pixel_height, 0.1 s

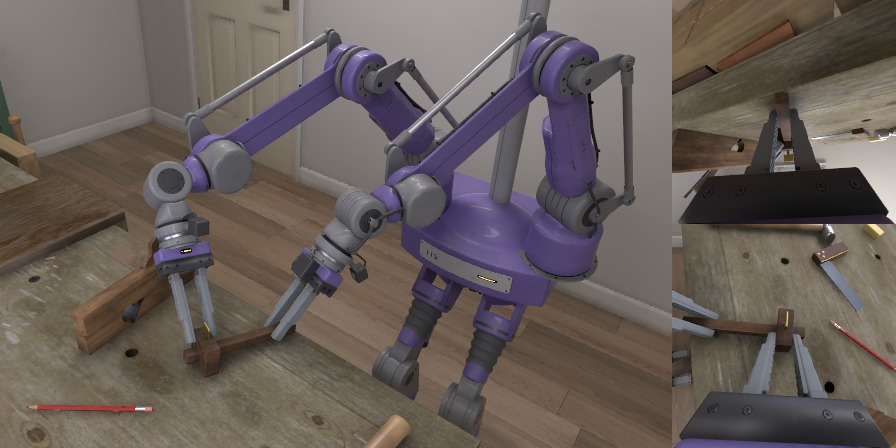R -178 613 635, 29 73 -61, -83 -12 -55, 23. L -66 641 681, -56 74 -37, 55 0 -83, 16. Camera 661, 3 53 84, 100 -5 0

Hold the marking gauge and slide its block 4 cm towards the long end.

R206329048500500500477 L274327020499500501484
